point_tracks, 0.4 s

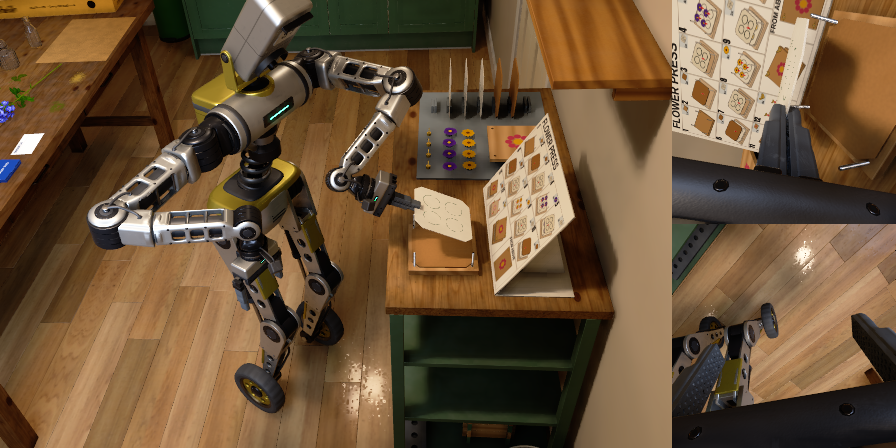R -174 152 1546, 8 74 67, -59 57 -57, 110. L 202 -47 1675, 94 31 17, -34 67 66, 0. Base. Camera 1253, -8 -74 -67
0: (253.1, 251.3, 1.466)
1: (278.6, 270.7, 1.584)
2: (242.8, 305.4, 1.509)
10: (370.4, 189.9, 1.655)
11: (412.3, 207.4, 1.682)
12: (415.7, 201.8, 1.669)
base: (0.000, 0.000, 0.000)

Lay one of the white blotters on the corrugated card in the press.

0: (253.2, 251.0, 1.466)
1: (278.8, 270.3, 1.583)
2: (243.0, 305.1, 1.509)
10: (368.3, 197.9, 1.656)
11: (410.9, 214.4, 1.681)
12: (414.0, 208.9, 1.667)
